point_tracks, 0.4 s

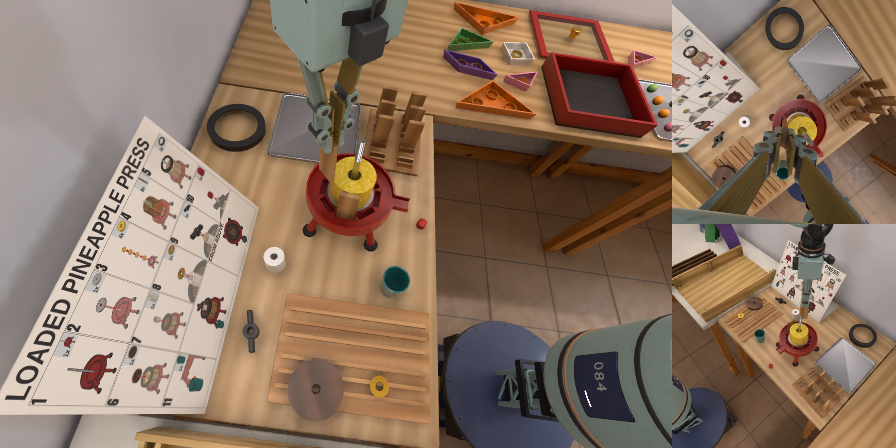R -10 -140 505, -7 43 90, 82 -49 29, 9. Base. Camera 680, 8 -44 -89
0: (333.6, 67.2, 0.397)
1: (321.3, 137.3, 0.501)
2: (336.4, 129.8, 0.510)
base: (0.000, 0.000, 0.000)

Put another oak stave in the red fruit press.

0: (333.8, 117.1, 0.461)
1: (323.9, 169.8, 0.565)
2: (333.6, 165.2, 0.571)
